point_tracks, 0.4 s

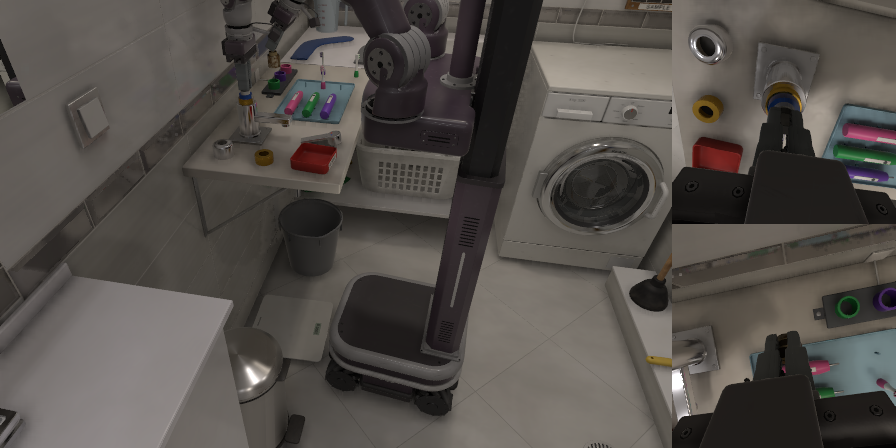R -191 -536 1394, -47 63 62, 21 -60 77, 9. L -244 -375 1254, -2 79 62, 19 -60 77, 9. Base. Camera 1491, 1 -79 -62
0: (287.6, 6.8, 1.320)
1: (269.5, 45.0, 1.383)
2: (272.5, 42.1, 1.406)
10: (239.1, 37.3, 1.179)
11: (245.8, 81.4, 1.265)
12: (242.2, 85.4, 1.242)
base: (0.000, 0.000, 0.000)

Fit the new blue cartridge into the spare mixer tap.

0: (287.8, 6.5, 1.319)
1: (270.1, 44.3, 1.386)
2: (272.2, 42.2, 1.401)
10: (238.9, 36.9, 1.180)
11: (246.8, 80.3, 1.270)
12: (241.2, 86.2, 1.236)
